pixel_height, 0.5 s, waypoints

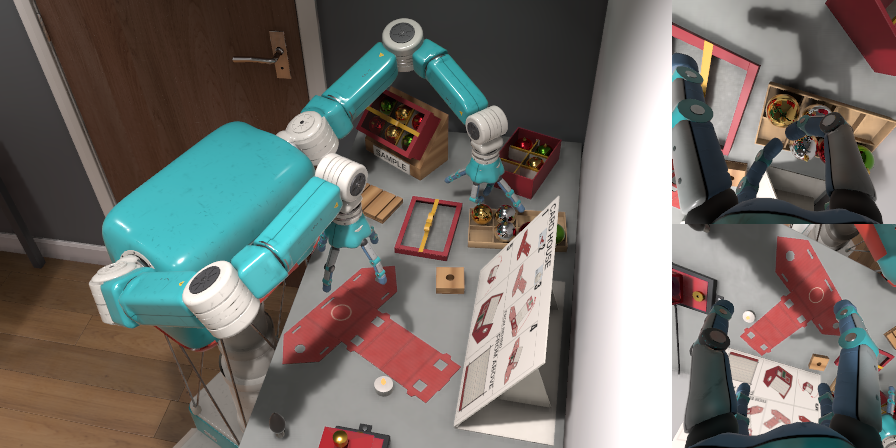R -73 1074 986, 0 100 0, 63 0 78, 126, tips 0 -73 123, 72 0 123, 0 72 123, -72 0 123. L 228 1258 1331, 1 100 0, 61 0 80, 10, tips 0 11 111, 96 0 108, 0 -12 112, -96 0 108. Base. Camera 1341, -7 70 71, 100 9 0

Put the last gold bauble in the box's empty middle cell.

L481204059500500500504t500502500i500500500m500498499r499500500 B500500500
